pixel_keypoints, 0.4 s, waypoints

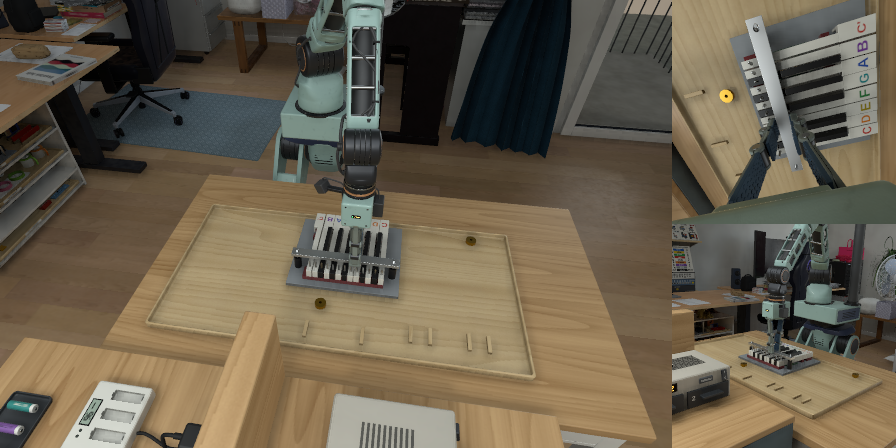R 45 67 958, -1 74 67, 15 -66 73, 21. Base. Camera 779, 0 -74 -68

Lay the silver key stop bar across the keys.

R521485500519548509520539493 B500500500
